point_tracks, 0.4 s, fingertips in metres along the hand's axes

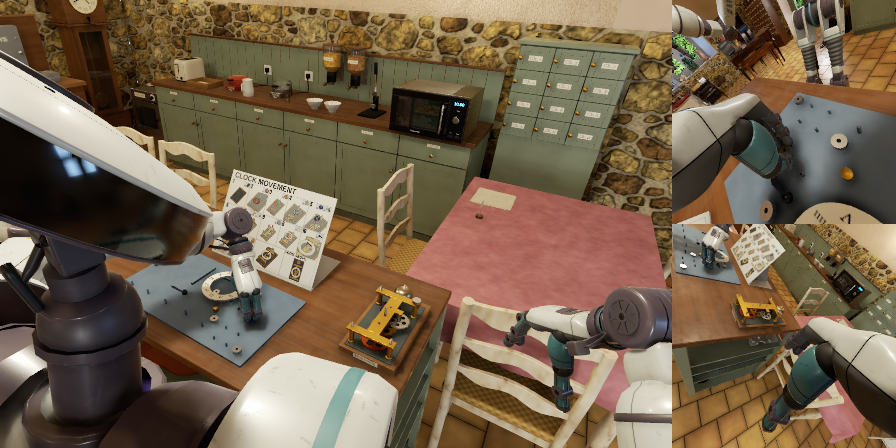R 364 261 744, -3 87 50, -21 -49 84, 119, tips 21 -14 152, 30 130 154, 6 130 155. L -248 248 1159, -1 88 48, -51 -42 75, 13, tips 22 -40 153, 34 -74 154, 9 -72 154. Base. Camera 837, 3 -86 -50
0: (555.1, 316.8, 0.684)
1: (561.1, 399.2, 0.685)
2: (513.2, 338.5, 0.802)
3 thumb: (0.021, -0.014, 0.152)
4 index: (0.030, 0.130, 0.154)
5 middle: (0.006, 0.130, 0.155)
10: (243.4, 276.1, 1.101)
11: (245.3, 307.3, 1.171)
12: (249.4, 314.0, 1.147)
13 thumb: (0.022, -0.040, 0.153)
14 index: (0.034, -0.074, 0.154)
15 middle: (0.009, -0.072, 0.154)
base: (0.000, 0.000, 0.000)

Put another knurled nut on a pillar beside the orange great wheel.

0: (555.2, 316.7, 0.683)
1: (561.2, 399.2, 0.685)
2: (513.2, 338.4, 0.802)
10: (253.7, 263.5, 1.064)
11: (255.2, 297.8, 1.129)
12: (259.2, 301.5, 1.116)
13 thumb: (0.023, -0.052, 0.149)
14 index: (0.033, -0.068, 0.153)
15 middle: (0.008, -0.067, 0.152)
